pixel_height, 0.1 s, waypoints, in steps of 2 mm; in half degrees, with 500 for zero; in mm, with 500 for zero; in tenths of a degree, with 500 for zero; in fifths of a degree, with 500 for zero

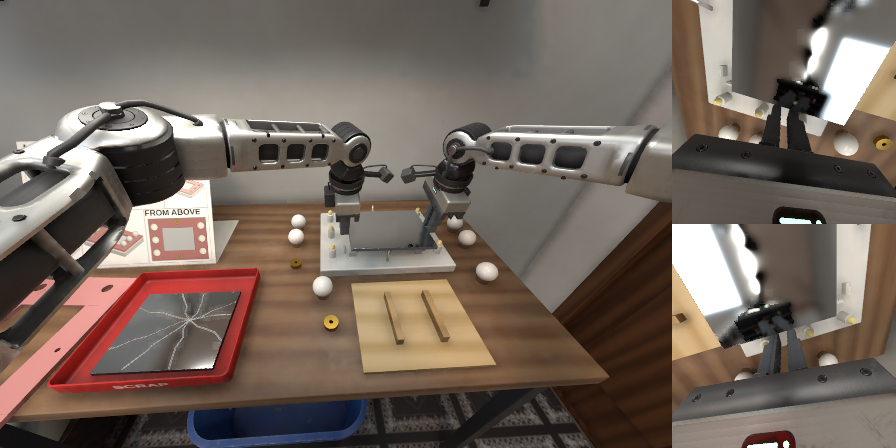R 229 319 444, -1 98 19, -5 -19 98, 10. L 20 318 434, -1 98 19, 5 19 -98, 10. Base. Head 6 36. Camera 1179, 0 58 81, 100 0 0

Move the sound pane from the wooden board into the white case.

R418215430501498502500 L344217430501500498499 E500497
